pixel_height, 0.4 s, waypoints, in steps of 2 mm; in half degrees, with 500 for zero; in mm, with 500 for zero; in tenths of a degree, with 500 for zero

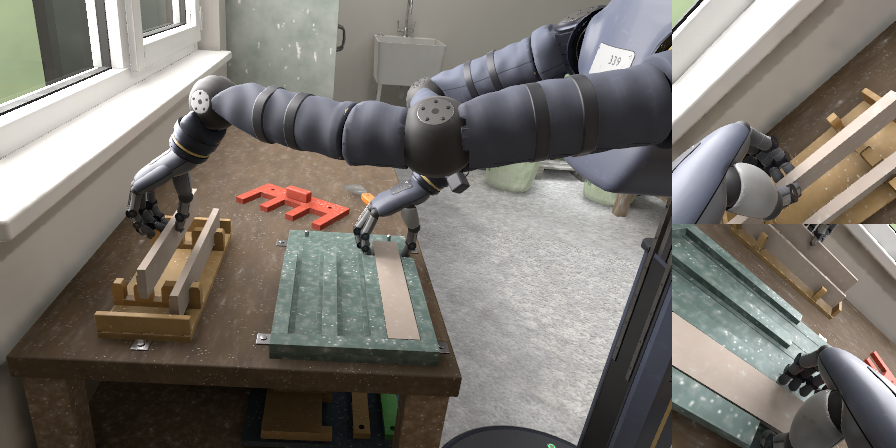R 121 446 860, 0 100 0, -100 0 -1, 54, tips 15 13 124, 21 82 126, 4 82 125, -12 82 122, -27 84 109. L -237 374 767, 10 99 1, 99 -10 -10, 7, tips 18 -37 125, 22 -59 123, 5 -58 121, -12 -70 122, -28 -71 109. Base. Camera 1325, 3 42 91, 100 -6 0

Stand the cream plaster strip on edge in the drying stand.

R386250439500500500501t500499500i501500500m500500500r500500500l500500500 L172240461500500500493t502469486i498515493m500513493l500500500 B500500500
